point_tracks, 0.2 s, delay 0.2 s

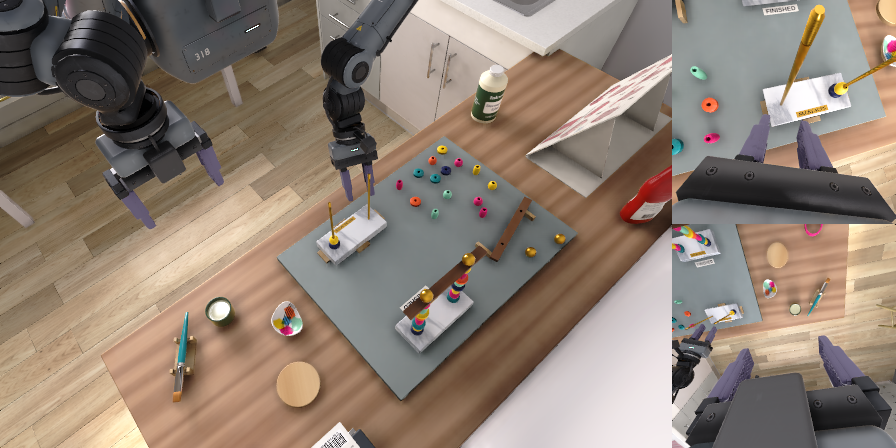R -207 -39 589, 6 54 84, -77 56 -31, 94. L 54 -73 1000, 18 87 46, -96 26 -11, 39. Base. Camera 894, -6 -54 -84
0: (141.0, 129.1, 0.488)
1: (215.9, 171.1, 0.606)
2: (140.9, 217.6, 0.571)
10: (349.8, 140.0, 0.945)
11: (346.2, 194.0, 0.997)
12: (371.3, 187.3, 1.004)
base: (0.000, 0.000, 0.000)

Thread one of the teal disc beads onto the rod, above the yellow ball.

0: (141.0, 129.1, 0.488)
1: (215.9, 171.2, 0.606)
2: (140.8, 217.6, 0.571)
10: (383.1, 124.1, 0.975)
11: (381.6, 177.4, 1.027)
12: (404.4, 168.7, 1.037)
